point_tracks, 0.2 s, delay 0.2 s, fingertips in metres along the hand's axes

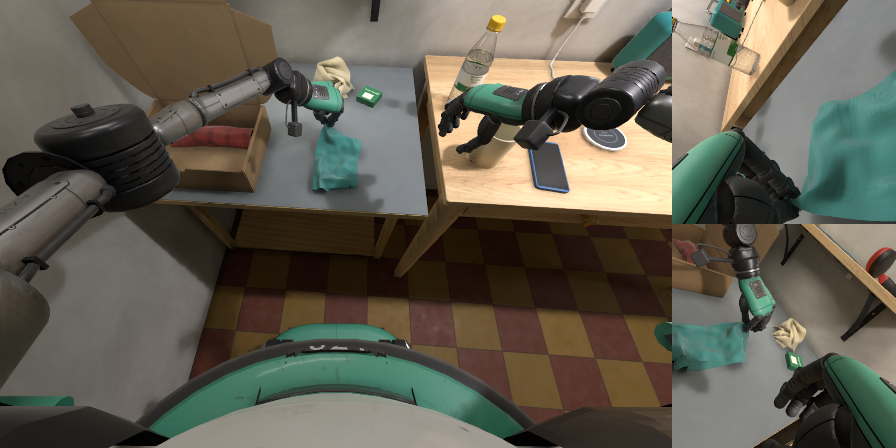R 226 -164 489, -12 29 95, -56 -81 18, 30, tips 15 24 124, 21 69 125, 4 69 125, -13 70 122, -28 72 110. L -19 -279 698, 0 9 100, -98 22 -2, 0, tips 13 -40 125, 21 -50 125, 4 -51 126, -13 -47 121, -28 -49 109. Base. Head 0 55. Camera 543, 0 -46 -89
0: (498.8, 87.3, 0.375)
1: (461.8, 147.2, 0.484)
2: (445.0, 127.7, 0.493)
3 thumb: (0.015, 0.024, 0.124)
4 index: (0.021, 0.069, 0.125)
5 middle: (0.004, 0.069, 0.125)
6 ring: (-0.013, 0.070, 0.122)
7 little: (-0.028, 0.072, 0.110)
10: (326.8, 95.1, 0.578)
11: (324.6, 121.6, 0.698)
12: (331.7, 120.1, 0.698)
13 thumb: (0.013, -0.040, 0.125)
14 index: (0.021, -0.050, 0.125)
15 middle: (0.004, -0.051, 0.126)
16 ring: (-0.013, -0.047, 0.121)
17 little: (-0.028, -0.049, 0.109)
base: (0.000, 0.000, 0.000)
head: (0.001, 0.959)

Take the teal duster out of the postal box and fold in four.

0: (483.6, 94.2, 0.379)
1: (449.7, 151.9, 0.488)
2: (435.0, 131.4, 0.498)
4 index: (0.021, 0.070, 0.125)
10: (325.8, 93.8, 0.575)
11: (323.5, 120.7, 0.694)
12: (330.7, 119.2, 0.694)
13 thumb: (0.018, -0.072, 0.110)
14 index: (0.019, -0.033, 0.118)
15 middle: (0.005, -0.041, 0.122)
17 little: (-0.028, -0.050, 0.109)
